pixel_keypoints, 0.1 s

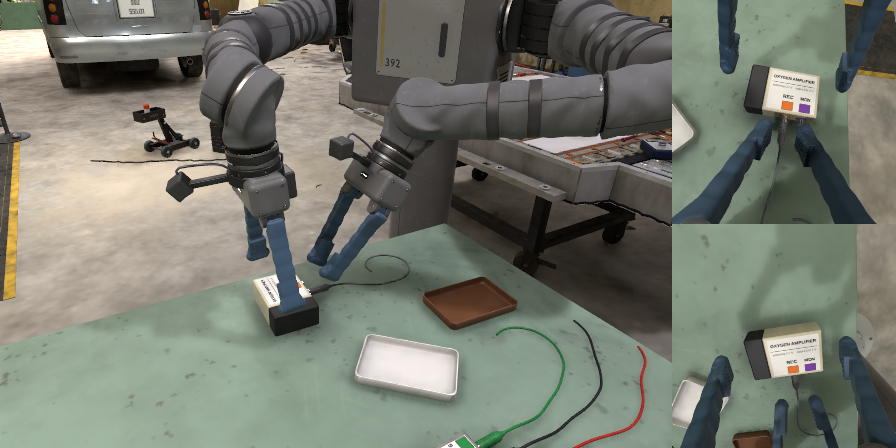R -87 71 666, 7 86 50, -44 -42 79, 124. L -15 57 707, -52 84 15, -44 -42 80, 28. Camera 438, 1 -89 -46

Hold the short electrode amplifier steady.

R425462501456620500422541501 L532453500482545500496568500
